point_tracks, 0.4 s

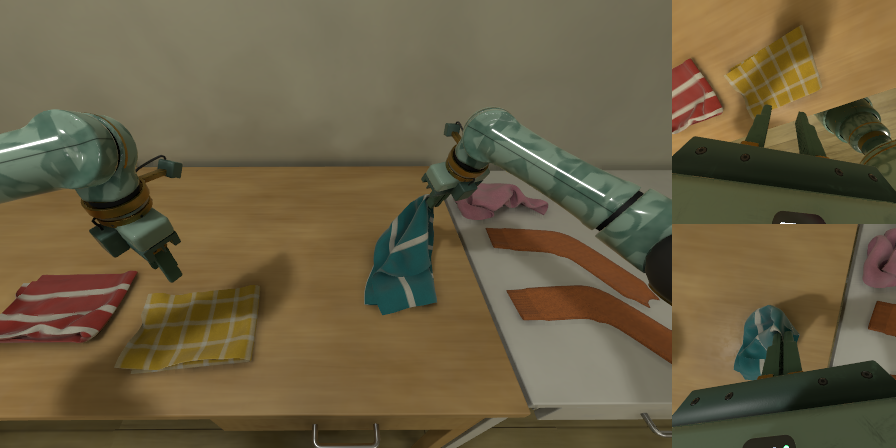R 218 -50 651, -12 44 89, 94 -25 25, 2. L -272 68 465, 0 71 71, 82 40 -40, 35. Base. Head 0 45. Camera 1408, 0 -71 -71
0: (460.5, 167.2, 0.545)
1: (429.1, 201.5, 0.649)
2: (437.6, 199.2, 0.654)
10: (125.6, 209.5, 0.380)
11: (173.9, 273.8, 0.454)
12: (153.4, 257.9, 0.475)
base: (0.000, 0.000, 0.000)
head: (0.000, 0.784)

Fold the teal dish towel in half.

0: (454.1, 181.0, 0.613)
1: (425.4, 205.0, 0.722)
2: (432.4, 203.2, 0.727)
10: (125.5, 209.5, 0.380)
11: (173.8, 273.8, 0.454)
12: (153.4, 257.9, 0.476)
head: (-0.001, 0.785)
